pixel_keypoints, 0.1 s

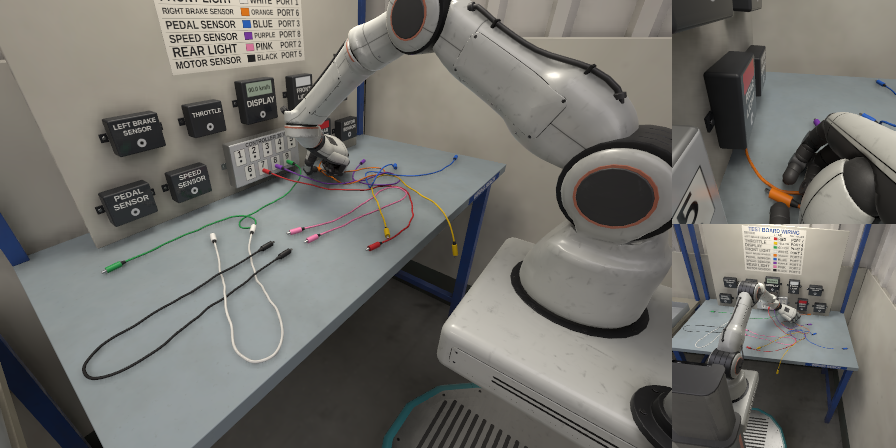R -53 -180 1117, -25 52 82, 83 -31 46, 12, tips 25 43 155, 25 91 156, 9 61 105, -14 57 94, -31 55 85. Base. Camera 422, -2 -86 -52

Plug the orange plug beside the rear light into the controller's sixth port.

R492382500481420502487418498t500502500i500498500m500500500r500500500l500500500 B500500500
